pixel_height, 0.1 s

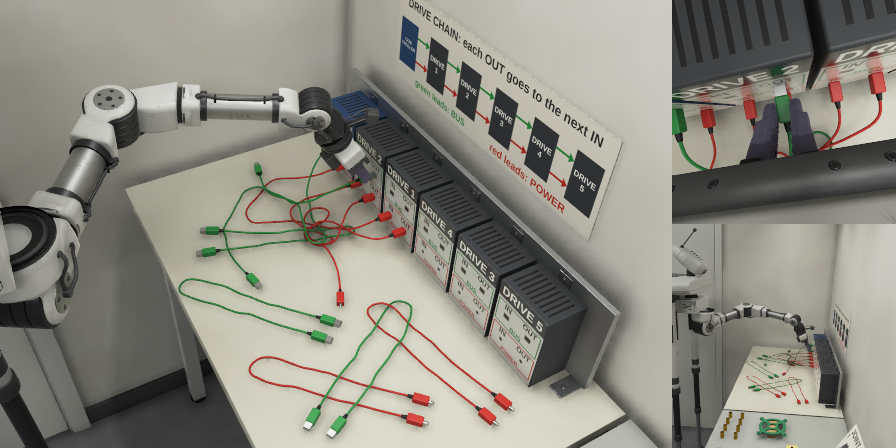R 65 937 1175, 44 87 24, 48 0 -88, 14. Base. Camera 1053, 1 68 74, 100 -1 0

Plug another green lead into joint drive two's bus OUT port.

R365172115500500500486 B500500500
